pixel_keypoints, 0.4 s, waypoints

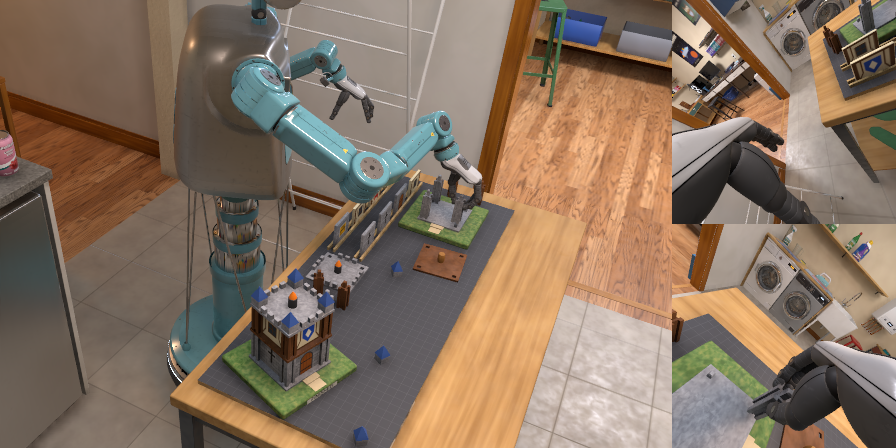R 329 -58 1775, -8 82 57, 89 32 -34, 16, tips 15 30 124, 23 61 125, 6 61 125. L 47 -339 2157, -12 82 57, -99 -4 -14, 96, tips 15 12 123, 21 -106 124, 4 -106 125. Base. Camera 1059, 7 -82 -57

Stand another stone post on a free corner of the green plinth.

R632407502620465500627469503t500508498i499497499m500495498 L519288500 B500500500
